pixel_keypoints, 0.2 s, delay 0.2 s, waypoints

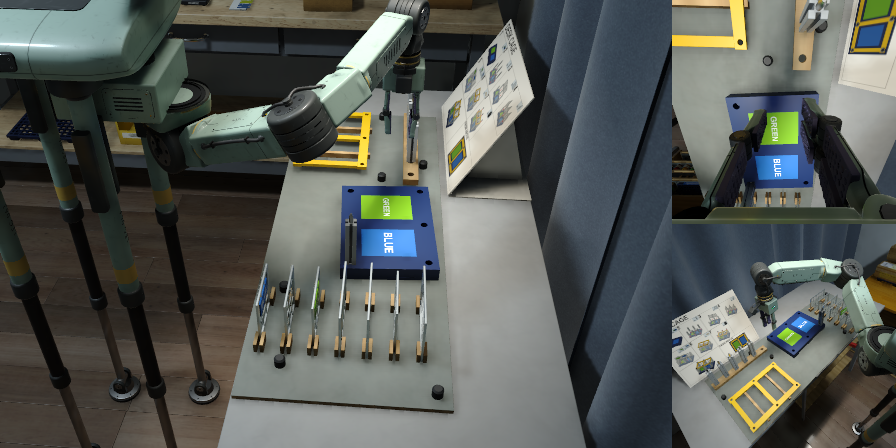R 138 -213 1481, 0 78 62, 100 4 -5, 37. Base. Camera 1767, 0 -78 -62

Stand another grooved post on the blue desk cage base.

R579256553562329549588329551 B499499500
